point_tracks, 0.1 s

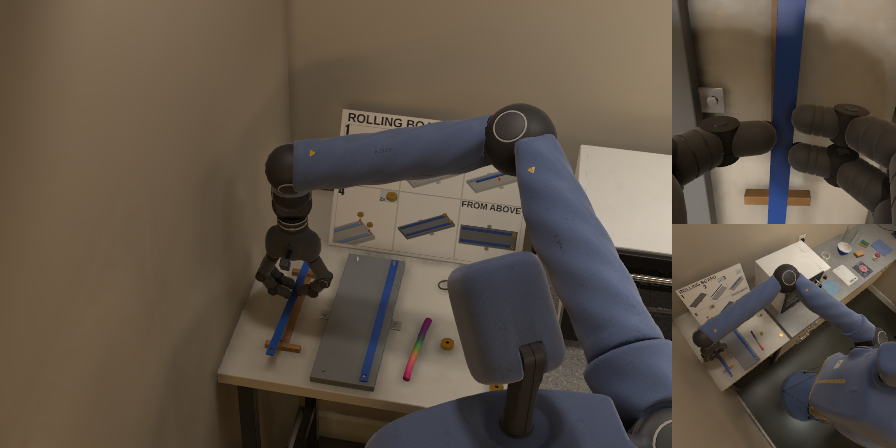R -84 139 2174, 0 77 64, -97 -16 19, 9, tips 0 -17 159, 15 14 160, -15 14 160. Base. Camera 1527, 0 -78 -63
0: (292.4, 246.8, 2.097)
1: (300.6, 292.3, 2.172)
2: (287.1, 289.9, 2.177)
3: (0.000, -0.017, 0.159)
4: (0.015, 0.014, 0.160)
5: (-0.015, 0.014, 0.160)
base: (0.000, 0.000, 0.000)

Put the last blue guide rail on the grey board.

0: (315.4, 248.2, 2.093)
1: (320.8, 293.4, 2.168)
2: (311.2, 291.9, 2.171)
3: (0.000, -0.013, 0.156)
4: (0.015, 0.011, 0.158)
5: (-0.015, 0.011, 0.159)
